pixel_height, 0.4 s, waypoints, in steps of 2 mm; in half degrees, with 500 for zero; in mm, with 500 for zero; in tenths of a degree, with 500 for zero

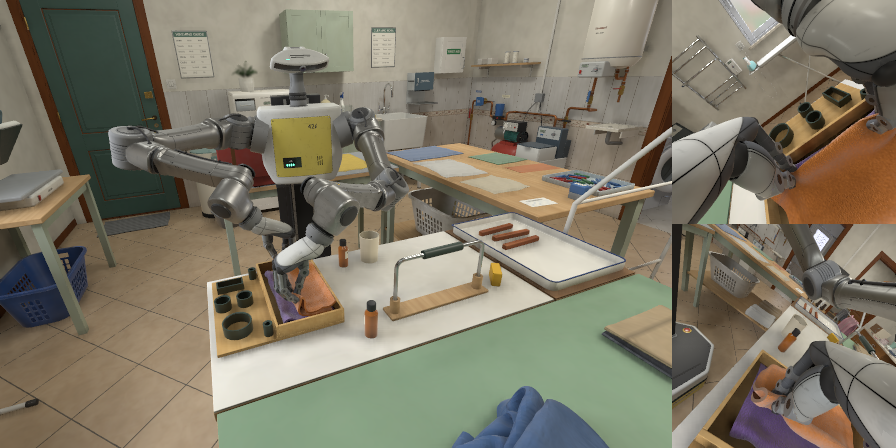R -166 469 824, 4 100 1, 94 -4 35, 0, tips 17 40 135, 26 54 136, 9 56 136, -11 52 132. L -118 469 666, -3 100 0, 93 3 36, 0, tips 17 -41 135, 26 -54 136, 3 -54 135, -11 -51 131. Base. Camera 1344, -1 41 91, 100 3 0

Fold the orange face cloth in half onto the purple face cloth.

R275265430500500501500t507543476i493475487m496487493r500500500 L284299430499500500501t506458477i492524488m503510494r500500500 B500500500
